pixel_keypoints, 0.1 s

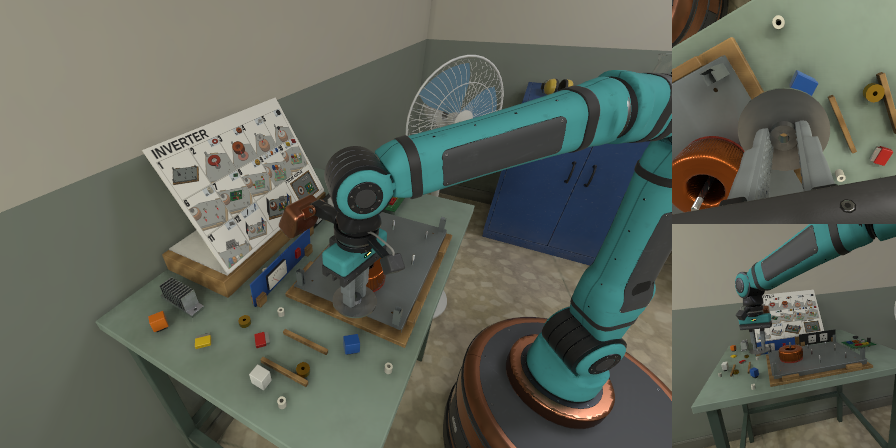R 33 125 595, 1 82 57, -67 43 -60, 22. Base. Camera 1385, -1 -82 -58

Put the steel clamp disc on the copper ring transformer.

R526472589529544574518556586 B500500500
